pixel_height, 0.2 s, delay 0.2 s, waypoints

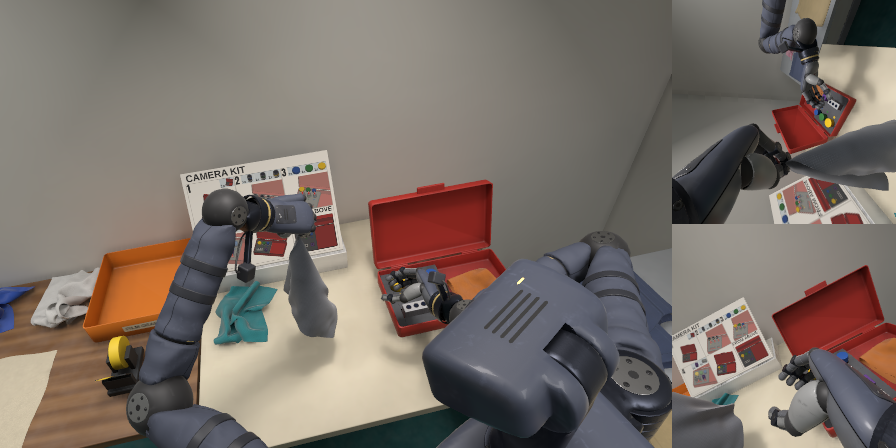R 73 775 676, -84 47 27, 31 0 95, 40, tips 15 20 124, 21 74 125, 4 75 125, -13 75 122, -28 76 110. L -118 579 671, -8 76 64, -99 0 -12, 0, tips 13 -51 122, 23 -53 127, 2 -49 126, -13 -47 122, -28 -49 109. Base. Camera 977, -4 64 76, 100 7 0

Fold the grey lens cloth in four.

R388287202500499499501t500500500i500500500m500500500r500498500l500500500 L297230398499500499500t507474485i496523489m503510494r500499500l500500500 B500500500
